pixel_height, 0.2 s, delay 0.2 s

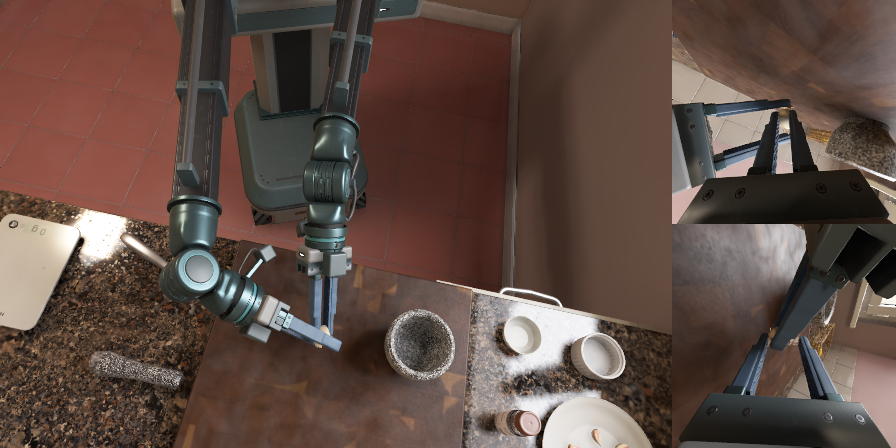R 24 701 112, 79 55 -28, 50 -84 -24, 44. L 20 701 132, -1 55 -84, 86 43 27, 13. Camera 796, 6 91 42, 100 -6 0

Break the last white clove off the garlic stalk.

R320340092500500502491 L327331104495499499487
